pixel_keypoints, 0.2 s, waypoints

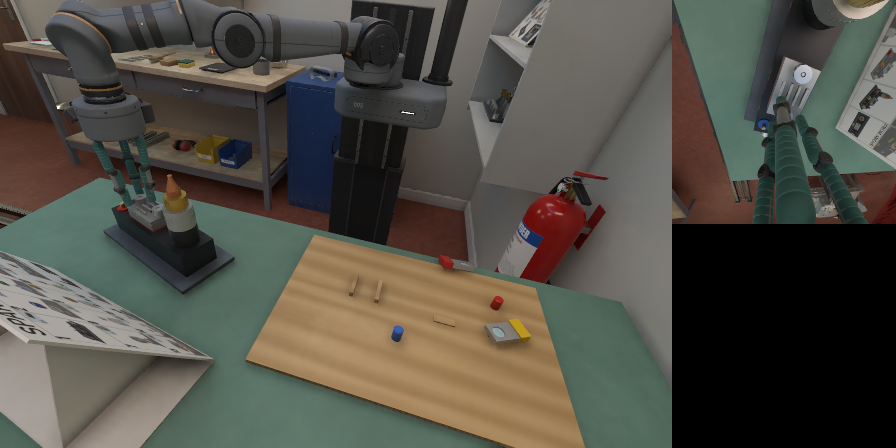R -425 -64 680, -8 80 60, 47 56 -69, 35. Base. Camera 507, 8 -80 -60

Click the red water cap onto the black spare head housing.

R285363490303436491304454491 B500500500
